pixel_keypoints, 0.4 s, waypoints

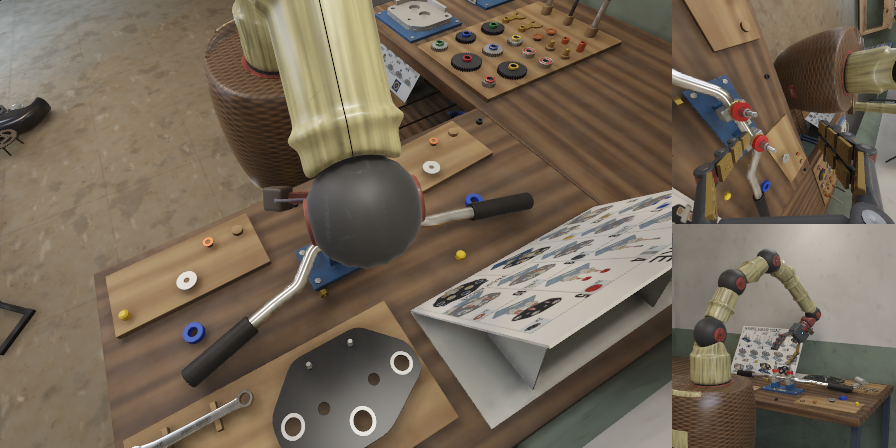R 18 -61 525, -1 -19 98, -9 -98 -19, 106. Camera 1422, -7 -57 -82

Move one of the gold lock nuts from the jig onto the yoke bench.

R501410511508467489511394533
